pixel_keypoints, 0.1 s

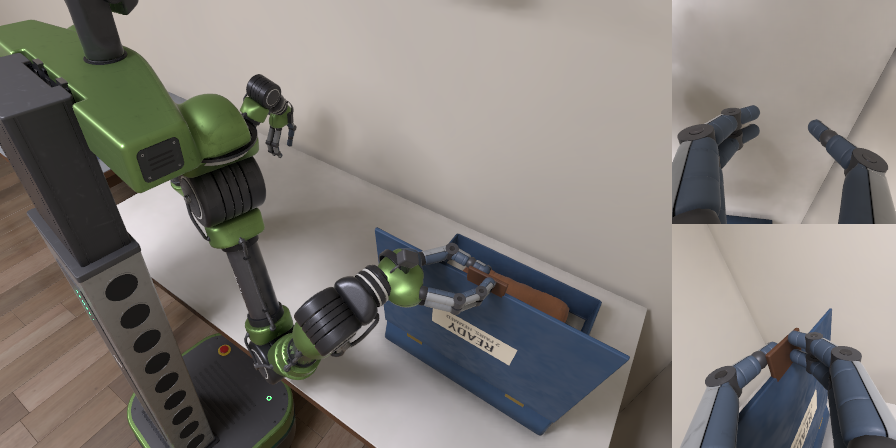R 214 80 655, 100 0 -7, -4 85 -53, 9, tips 0 -13 145, 12 13 147, -12 13 147. L -171 -249 1440, -2 73 68, 50 -58 64, 53, tips 0 36 145, 12 -34 146, -12 -35 146. Base. Camera 965, 2 -74 -67

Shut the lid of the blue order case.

R568564504647558507649575513t500504499i500495499m500496499 L444335500452378498441391502i500500500m500500500 B500500500
